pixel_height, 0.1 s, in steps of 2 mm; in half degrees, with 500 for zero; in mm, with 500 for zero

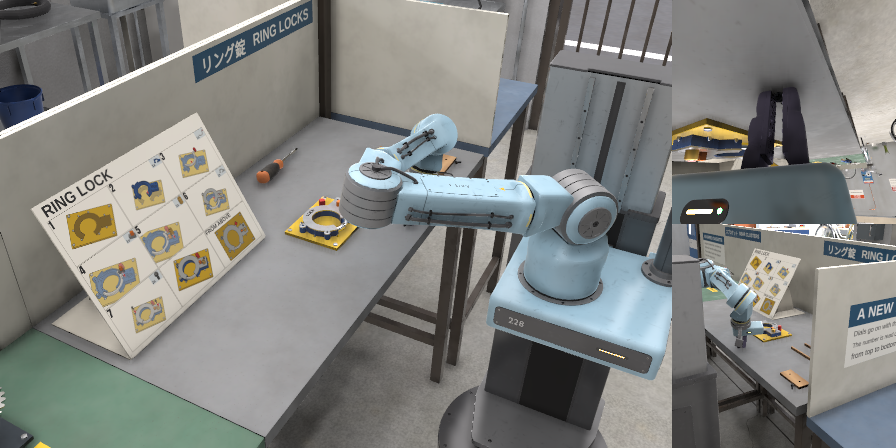R 167 815 1246, -22 95 -21, 70 0 -72, 8. Camera 1679, 0 55 83, 100 0 0

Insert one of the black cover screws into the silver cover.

R410217434500500500493
